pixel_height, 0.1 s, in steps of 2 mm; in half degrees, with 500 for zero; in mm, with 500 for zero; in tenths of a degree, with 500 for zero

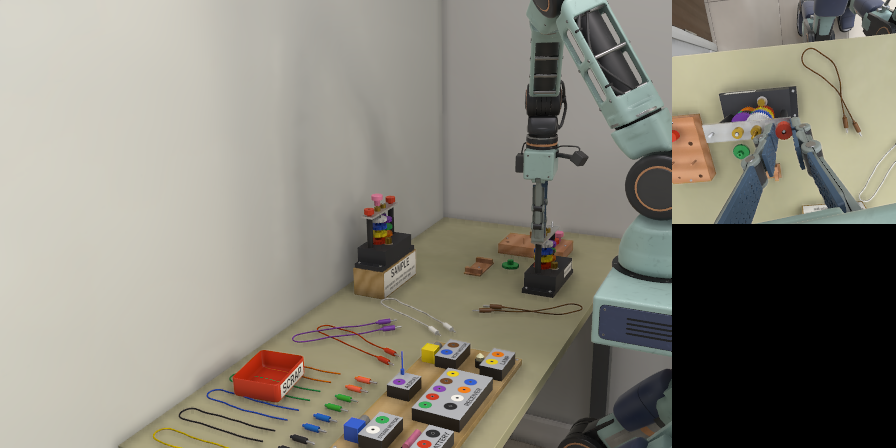R 408 555 1608, 0 100 0, -36 0 -93, 21. Base. Camera 1358, -1 31 95, 100 5 0

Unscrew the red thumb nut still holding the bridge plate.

R538229402501446500492
